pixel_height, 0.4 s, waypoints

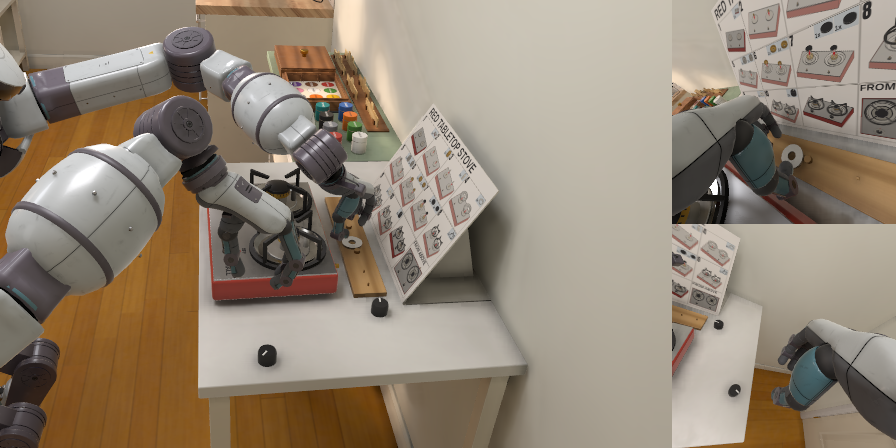R -72 605 810, 0 100 0, 98 0 -18, 43, tips 22 26 153, 33 90 154, 9 89 154. L 97 798 1236, 0 100 0, -57 0 -82, 30, tips 24 -24 134, 25 -93 136, 9 -55 92. Base. Camera 843, 4 53 84, 100 -8 0

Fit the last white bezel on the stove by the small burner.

R258269238500500500499t500501500i500500500 L350243010500500500501t500500501i500500500m500500500 B500500500
